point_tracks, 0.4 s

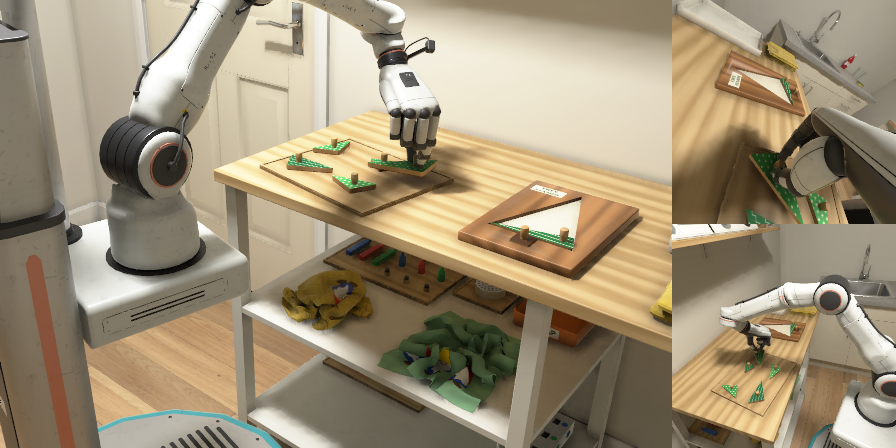R 172 -146 1600, -1 90 44, 41 40 -82, 0, tips 21 51 176, 23 82 178, 9 62 95, -14 58 84, -30 58 76. Camera 639, 1 -90 -44
0: (418.1, 100.6, 1.548)
1: (412.8, 153.4, 1.608)
2: (417.5, 156.5, 1.591)
3: (0.021, 0.051, 0.176)
4: (0.023, 0.082, 0.178)
5: (0.009, 0.062, 0.095)
6: (-0.014, 0.058, 0.084)
7: (-0.030, 0.058, 0.076)

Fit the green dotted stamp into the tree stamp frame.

0: (419.2, 85.9, 1.534)
1: (413.8, 139.7, 1.595)
2: (418.4, 142.6, 1.578)
3: (0.022, 0.060, 0.173)
4: (0.024, 0.073, 0.175)
5: (0.009, 0.063, 0.090)
6: (-0.014, 0.060, 0.080)
7: (-0.030, 0.059, 0.073)
